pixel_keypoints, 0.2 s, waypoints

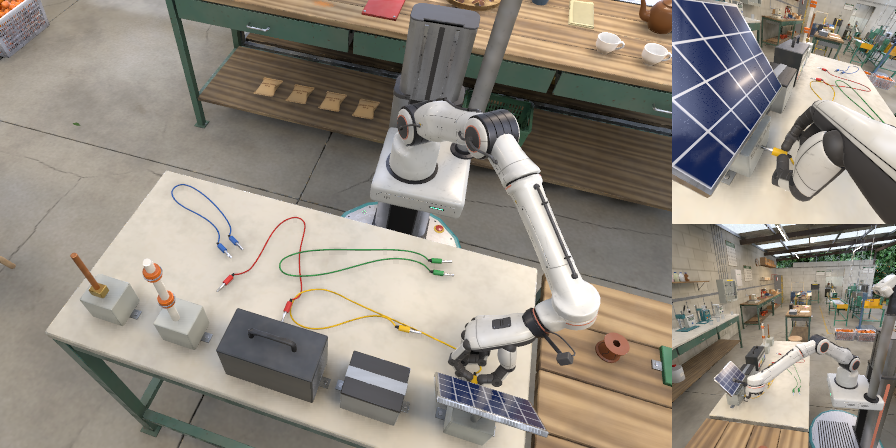R 316 361 1107, -15 86 48, -95 -25 17, 0, tips 25 51 154, 26 80 156, 9 64 89, -15 61 79, -31 59 72. Base. Camera 1985, 3 -61 -79

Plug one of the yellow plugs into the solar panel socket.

R651674500639733500631729500t501509496i501491496m500499501r500500501l501500500
